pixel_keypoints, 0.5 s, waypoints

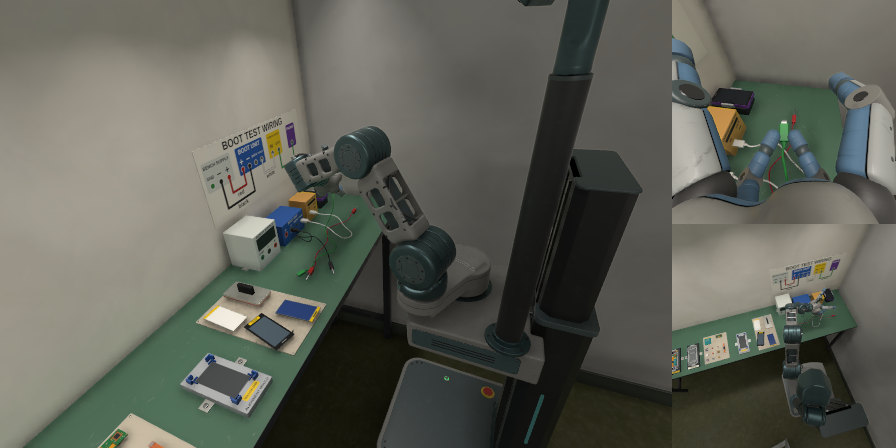R -4 -148 1188, 27 0 96, 64 75 -18, 128, tips 0 -126 136, 85 0 157, 0 21 159, -21 0 159. Base. Camera 635, -9 -87 -49

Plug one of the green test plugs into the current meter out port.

R498457578499447573518487563t500500500i500500501m500497499r503500499 B500500500
